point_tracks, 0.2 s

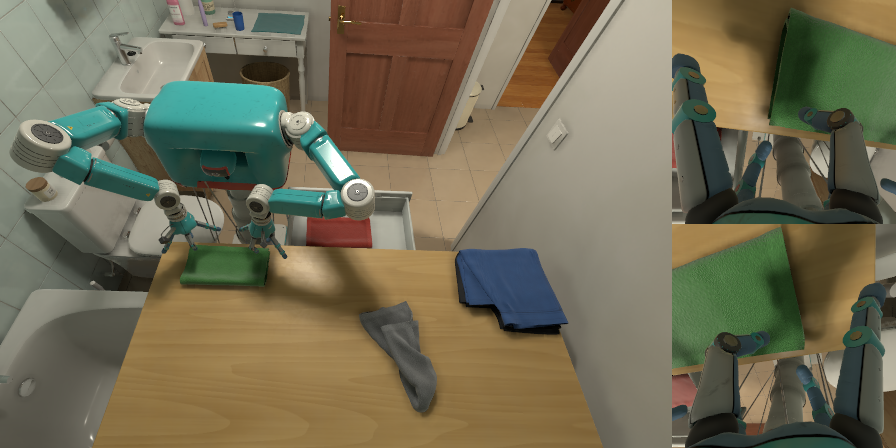R -490 60 1112, 4 69 73, -50 -62 61, 46, tips 0 -30 123, 91 0 113, 0 30 123, -93 0 111. L -252 71 1117, -13 68 72, -53 57 -63, 46, tips 0 30 123, 96 0 109, 0 -29 123, -96 0 109. Base. Camera 1881, 4 -57 -82
0: (177.9, 216.1, 1.025)
1: (193.9, 247.1, 1.092)
2: (189.5, 234.5, 1.132)
3: (0.000, -0.030, 0.123)
4: (0.091, 0.000, 0.113)
5: (0.000, 0.030, 0.123)
6: (-0.093, 0.000, 0.111)
10: (260.6, 219.9, 1.030)
11: (255.2, 249.7, 1.096)
12: (268.0, 238.1, 1.137)
13: (0.000, 0.030, 0.123)
14: (0.096, 0.000, 0.109)
15: (0.000, -0.029, 0.123)
16: (-0.096, 0.000, 0.109)
base: (0.000, 0.000, 0.000)

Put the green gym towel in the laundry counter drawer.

0: (179.4, 218.5, 1.035)
1: (194.9, 249.4, 1.101)
2: (191.1, 236.7, 1.142)
3: (0.000, -0.029, 0.123)
4: (0.094, 0.000, 0.110)
6: (-0.095, 0.000, 0.109)
10: (260.6, 222.2, 1.041)
11: (255.2, 251.9, 1.106)
12: (267.4, 240.2, 1.148)
14: (0.095, 0.000, 0.109)
16: (-0.095, 0.000, 0.109)
